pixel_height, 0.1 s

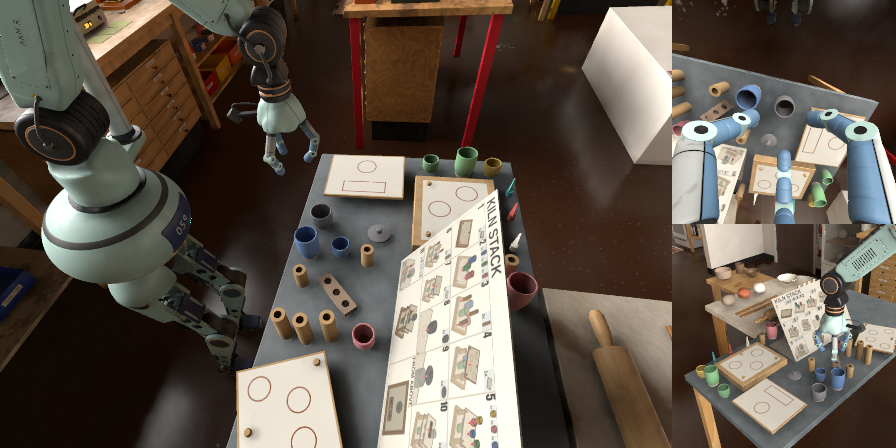R -142 471 599, -1 100 0, 47 0 89, 59, tips 0 -40 146, 31 18 146, -31 18 146. Base. Camera 705, -7 76 65, 100 9 0

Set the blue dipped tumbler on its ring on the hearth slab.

R293178200499508499513t500496501i507504501m494504501 B500500500
